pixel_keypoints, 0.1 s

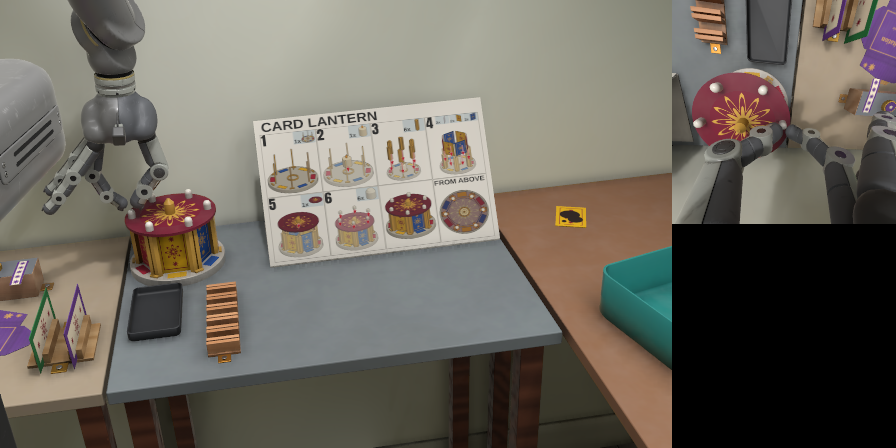R -333 -43 1329, -1 89 45, -98 7 -16, 3, tips 0 -14 175, 30 116 164, 0 12 177, -30 121 160. Camera 688, -6 -88 -46

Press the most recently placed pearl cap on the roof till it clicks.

R285351499305455500281458498t500492501i500505496m500507501r500503497
